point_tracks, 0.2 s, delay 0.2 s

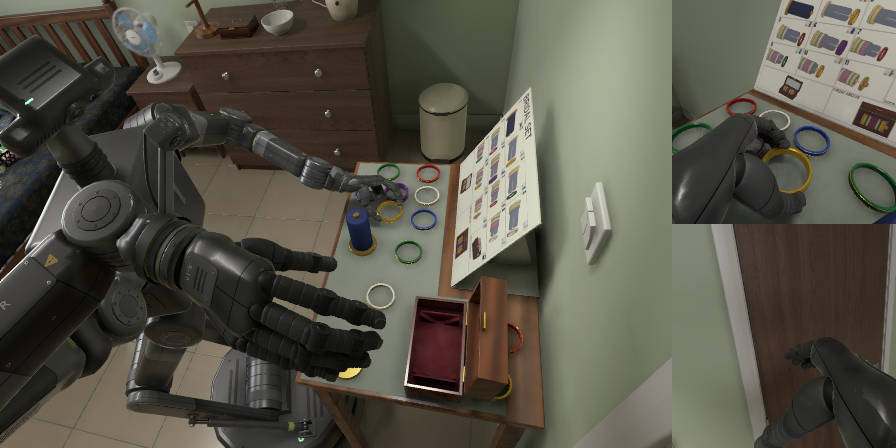R 7 59 373, 91 18 36, 29 32 -90, 96, tips 15 -12 123, 21 106 124, 4 106 125, -13 107 122, -28 104 102. L 142 -41 1154, 57 80 17, -78 60 -20, 60, tips 15 -9 124, 23 -80 125, 6 -88 125, -10 -40 60, -21 -40 54. Camera 915, -18 -62 -76
0: (203.3, 269.9, 0.329)
1: (325.1, 263.0, 0.425)
2: (366.9, 324.8, 0.320)
3: (0.015, -0.012, 0.123)
4: (0.021, 0.106, 0.124)
5: (0.004, 0.106, 0.125)
6: (-0.013, 0.107, 0.122)
7: (-0.028, 0.104, 0.102)
10: (362.4, 171.9, 1.133)
11: (376.1, 216.7, 1.146)
12: (398.0, 199.5, 1.162)
13: (0.015, -0.009, 0.124)
14: (0.023, -0.080, 0.125)
15: (0.006, -0.088, 0.125)
16: (-0.010, -0.040, 0.060)
17: (-0.021, -0.040, 0.054)

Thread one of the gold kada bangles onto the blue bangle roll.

0: (202.6, 269.6, 0.329)
1: (324.6, 262.8, 0.425)
2: (366.3, 324.5, 0.320)
10: (351.9, 145.3, 1.069)
11: (365.1, 192.7, 1.083)
12: (386.3, 179.2, 1.091)
13: (0.015, -0.012, 0.124)
14: (0.023, -0.082, 0.125)
15: (0.007, -0.081, 0.125)
16: (-0.010, -0.041, 0.060)
